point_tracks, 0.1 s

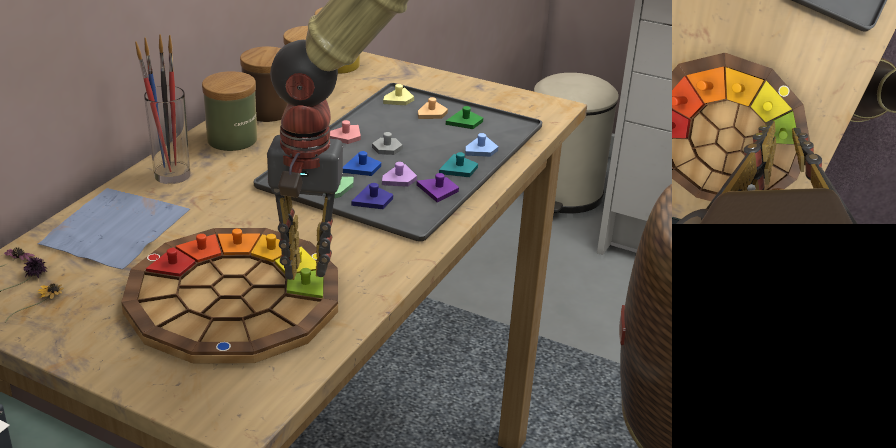R -40 49 1451, 0 85 53, 99 9 -14, 27. Base. Camera 1721, 0 -85 -53
0: (304.8, 183.1, 1.387)
1: (289.1, 257.3, 1.455)
2: (322.8, 260.5, 1.448)
base: (0.000, 0.000, 0.000)

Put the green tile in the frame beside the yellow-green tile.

0: (311.2, 163.2, 1.388)
1: (295.1, 238.1, 1.456)
2: (328.7, 241.6, 1.449)
